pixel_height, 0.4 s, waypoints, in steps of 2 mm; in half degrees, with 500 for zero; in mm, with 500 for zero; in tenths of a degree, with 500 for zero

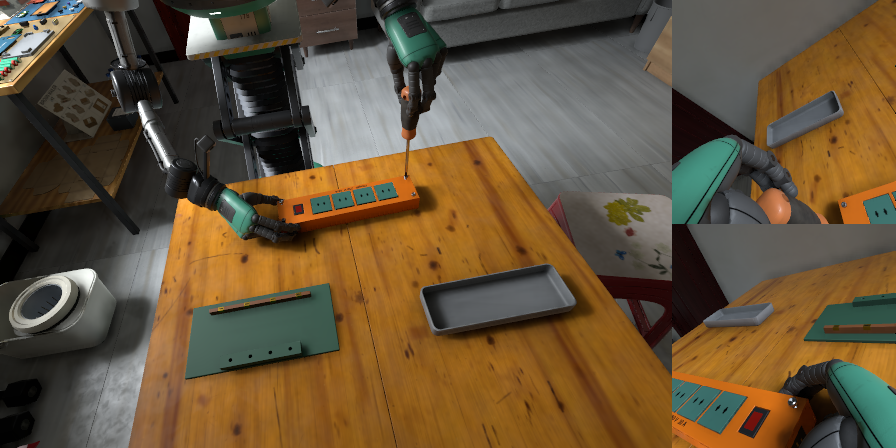R -159 533 477, 78 55 31, 37 0 -93, 68, tips 15 7 124, 23 90 125, 6 89 125, -10 43 56, -22 42 51. L 92 341 549, 4 100 -2, -42 4 91, 24, tips 14 -27 124, 23 -65 125, 6 -67 126, -10 -43 56, -21 -38 54. Base. Camera 1237, -8 77 64, 99 10 0

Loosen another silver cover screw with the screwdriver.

R286215352500500500486t502530496i499484500m500483497r500499500l501500500 L410104447501399498485t503473491i498512496m499515494r500500500l501500500 B500500500
